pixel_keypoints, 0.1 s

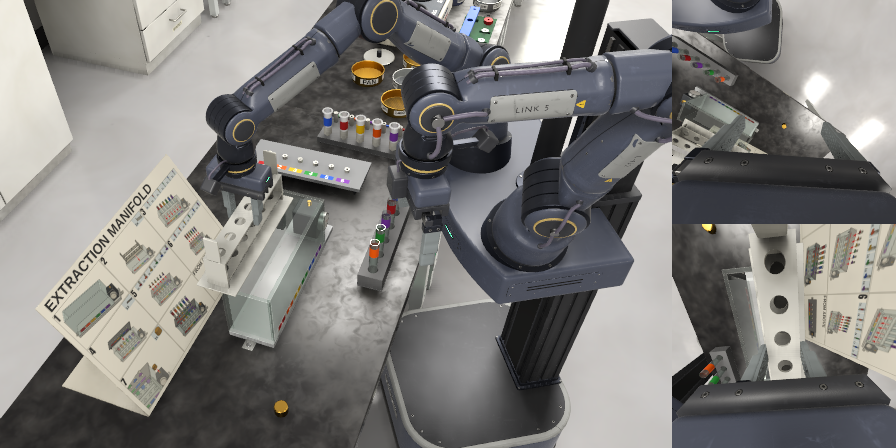R -175 -19 1249, 0 70 72, -94 -24 23, 43. L 117 5 953, 0 70 71, 18 70 -69, 110. Base. Camera 1115, 0 -70 -71

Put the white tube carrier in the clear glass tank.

R420410505437486505413476503 L586410500590552500567459500
